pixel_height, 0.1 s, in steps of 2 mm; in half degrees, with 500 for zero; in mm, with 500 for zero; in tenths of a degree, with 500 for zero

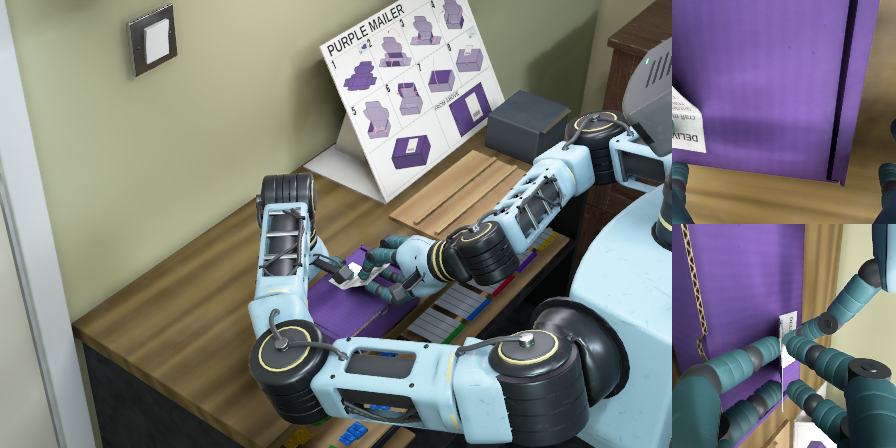R 67 987 1175, -64 58 50, -46 -81 36, 2, tips 18 -9 130, 19 9 131, -19 10 130, -19 -8 130. L -37 1032 1155, 10 99 13, -60 16 -78, 112, tips 19 78 123, 19 -80 123, -19 -78 124, -19 78 123. Base. Camera 1879, 0 61 80, 100 -1 0

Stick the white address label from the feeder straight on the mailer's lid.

R374269449500500500515t500487500i500511500m500511500r500487500 L306306422498500502500t500500500i500510505m500501501r500499500 B500500500
